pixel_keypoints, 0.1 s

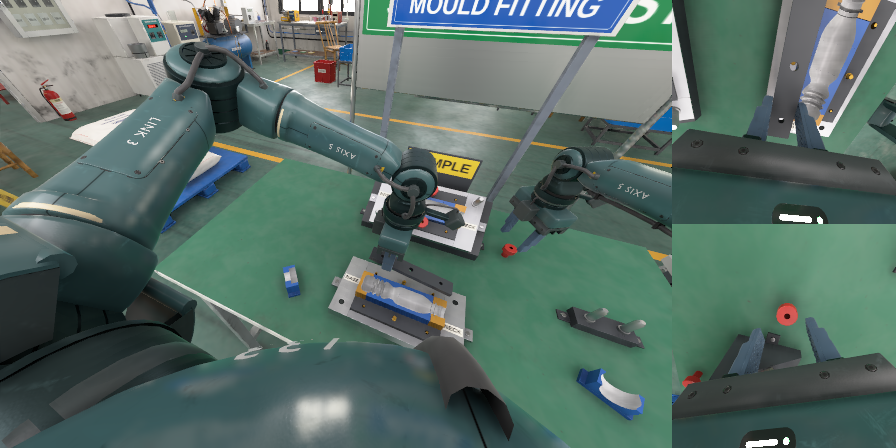R 450 34 563, 0 69 73, 11 72 -68, 54. L 115 73 479, 0 69 72, -41 66 -63, 30. Base. Head 24 46. Camera 496, 0 -70 -72

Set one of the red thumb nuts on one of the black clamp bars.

R707476523667513513684543526 L561497522548565524553545509 B500500500
